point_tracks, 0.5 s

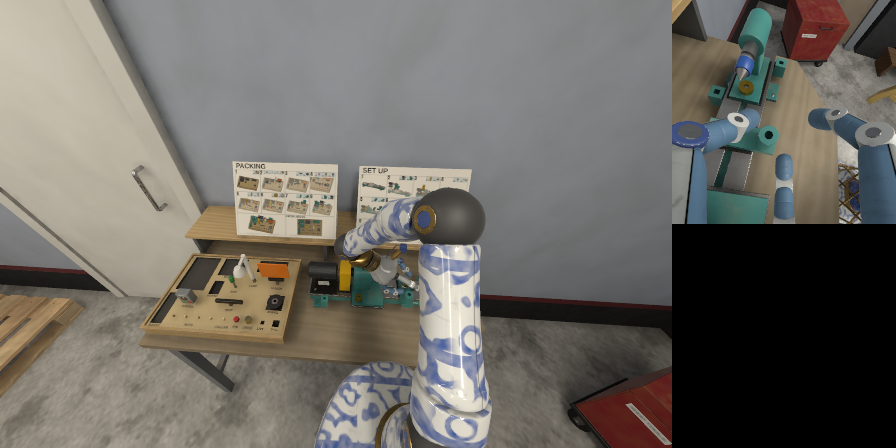R 229 190 711, 79 51 36, -24 78 -58, 52, tips 0 -34 147, 29 17 147, -29 17 147. Base. Head 4 42. Camera 812, 0 -74 -67
0: (379.9, 266.4, 0.669)
1: (407.5, 272.6, 0.732)
2: (406.3, 293.7, 0.691)
3: (0.000, -0.034, 0.147)
4: (0.029, 0.017, 0.147)
5: (-0.029, 0.017, 0.147)
base: (0.000, 0.000, 0.000)
head: (0.068, 0.733)

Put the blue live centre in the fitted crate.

0: (395.9, 259.9, 0.722)
1: (420.6, 264.3, 0.786)
2: (425.4, 282.1, 0.734)
